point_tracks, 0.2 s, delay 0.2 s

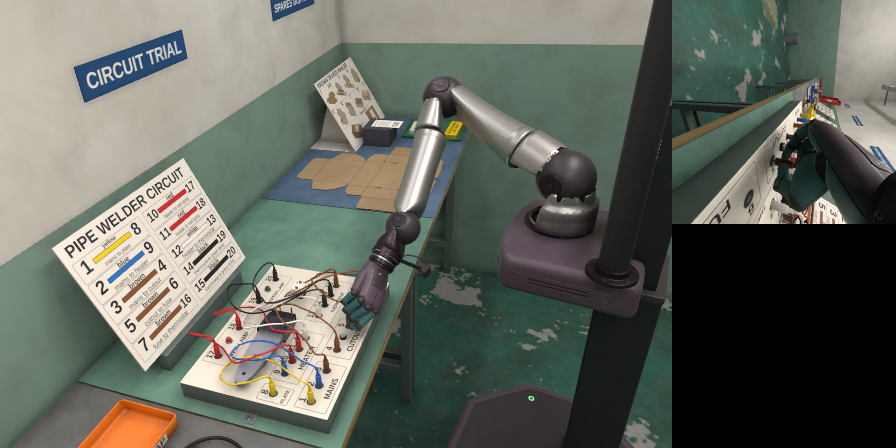R 22 208 1150, -65 66 38, 0 50 -87, 0, tips 17 35 106, 18 56 109, 7 45 63, -10 43 56, -22 41 51. Base. Camera 1591, -7 -86 -50
0: (383.8, 286.0, 1.105)
1: (345.2, 317.3, 1.159)
2: (345.4, 323.5, 1.141)
3: (0.017, 0.035, 0.106)
4: (0.018, 0.056, 0.109)
5: (0.007, 0.045, 0.063)
6: (-0.010, 0.043, 0.056)
7: (-0.022, 0.041, 0.051)
base: (0.000, 0.000, 0.000)

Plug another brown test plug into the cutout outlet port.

0: (380.6, 283.8, 1.103)
1: (345.6, 317.5, 1.160)
2: (345.8, 323.6, 1.143)
3: (0.018, 0.044, 0.101)
4: (0.020, 0.047, 0.103)
5: (0.007, 0.045, 0.064)
